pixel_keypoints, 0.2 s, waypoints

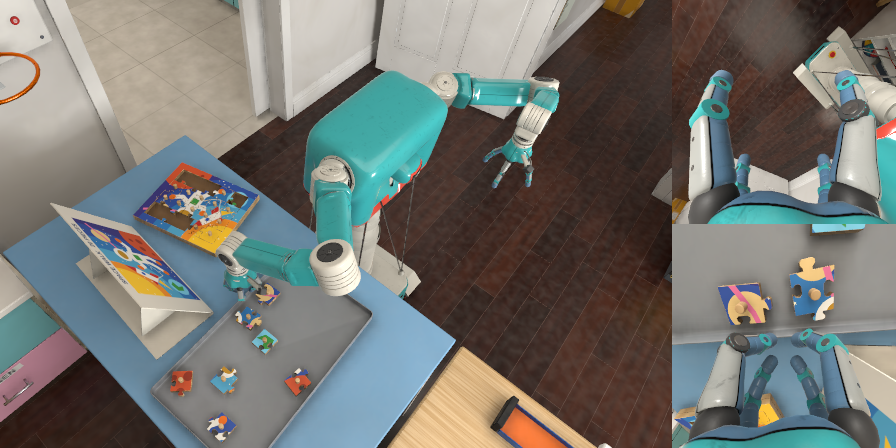R -260 183 1331, -6 56 82, -100 1 -7, 26, tips 0 -19 123, 20 0 123, 0 20 123, -19 0 123. L 523 -162 1449, -5 57 82, -65 61 -46, 126, tips 0 73 123, 73 0 123, 0 -73 123, -73 0 123. Base. Camera 1277, 5 -57 -82

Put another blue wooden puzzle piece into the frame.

R412592476426622478406622477t500500500i500500500m500501500r499500500 L683378500 B500500500
